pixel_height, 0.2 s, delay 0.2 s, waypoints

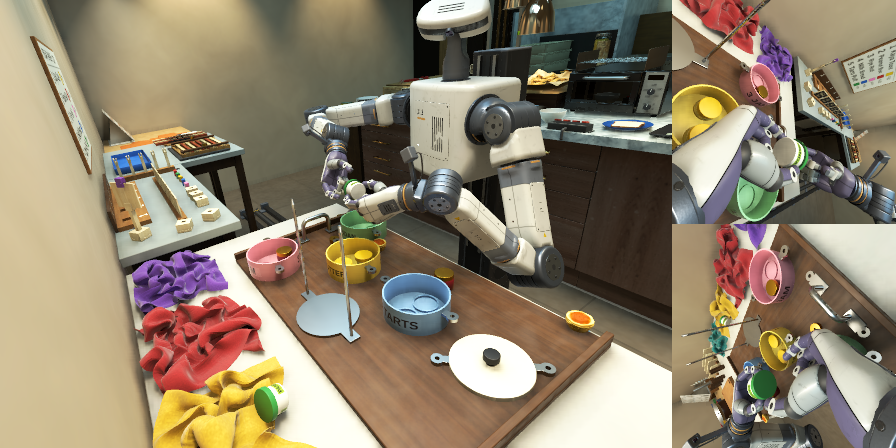R -15 312 887, 39 0 -92, -50 84 -21, 41, tips 15 8 124, 15 85 126, 6 43 74, -10 40 66, -21 39 60. L 19 310 812, -39 2 92, 83 -42 36, 23, tips 14 -20 124, 15 -73 125, 6 -45 64, -10 -42 57, -22 -41 52. Base. Camera 488, -4 43 90, 99 10 0

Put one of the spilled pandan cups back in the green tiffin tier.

R342182177500500500499t500500500i500500500m500500500r500500500l500500500 L354189179501500501485t501493499i501506499m500500500r501501501l501501501 B500499500
